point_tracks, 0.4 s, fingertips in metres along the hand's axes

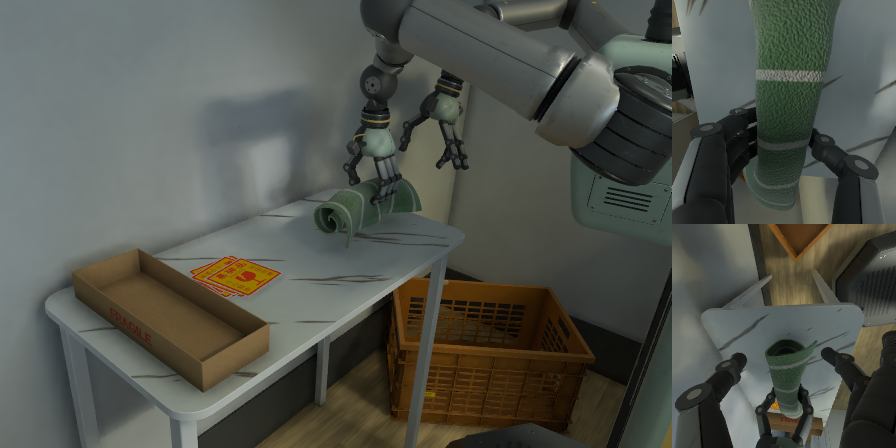R 205 -168 1272, -32 90 31, 75 44 -50, 86, tips 0 -53 145, 23 102 129, 0 51 147, -23 103 129. L 71 -71 1168, -6 91 41, -80 -29 53, 44, tips 0 32 144, 23 -29 146, 0 -30 147, -23 -30 147. Base. Camera 516, 6 -91 -41
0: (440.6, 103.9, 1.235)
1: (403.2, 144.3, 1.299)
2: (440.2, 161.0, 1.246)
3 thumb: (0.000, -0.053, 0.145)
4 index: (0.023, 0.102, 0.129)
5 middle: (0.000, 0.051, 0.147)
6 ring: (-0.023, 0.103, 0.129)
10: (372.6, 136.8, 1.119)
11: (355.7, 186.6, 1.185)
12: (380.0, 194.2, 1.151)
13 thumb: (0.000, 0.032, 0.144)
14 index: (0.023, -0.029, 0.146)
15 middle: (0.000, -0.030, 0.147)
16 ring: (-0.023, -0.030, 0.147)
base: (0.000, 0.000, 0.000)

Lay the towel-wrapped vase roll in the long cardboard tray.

0: (440.7, 103.9, 1.235)
1: (403.2, 144.3, 1.299)
2: (440.2, 161.1, 1.245)
3 thumb: (0.000, -0.052, 0.145)
10: (358.6, 127.0, 1.074)
11: (343.5, 181.0, 1.132)
12: (364.8, 185.6, 1.114)
13 thumb: (0.000, 0.009, 0.137)
14 index: (0.023, -0.016, 0.143)
15 middle: (0.000, -0.016, 0.144)
16 ring: (-0.023, -0.016, 0.143)
